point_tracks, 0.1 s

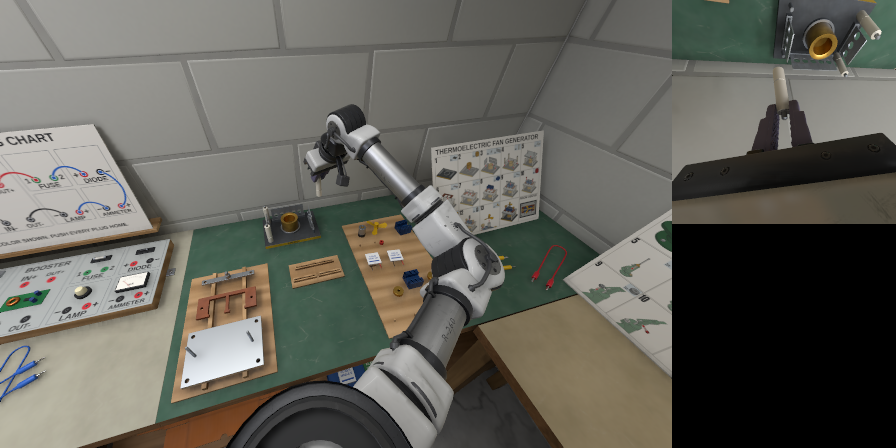R -51 -138 713, -32 31 90, -81 40 -43, 15. Base. Camera 594, 0 -72 -69
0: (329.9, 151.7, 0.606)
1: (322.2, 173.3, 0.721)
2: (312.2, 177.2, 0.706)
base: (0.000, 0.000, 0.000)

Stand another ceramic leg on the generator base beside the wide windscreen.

0: (316.3, 150.3, 0.643)
1: (310.4, 171.2, 0.757)
2: (302.4, 174.2, 0.745)
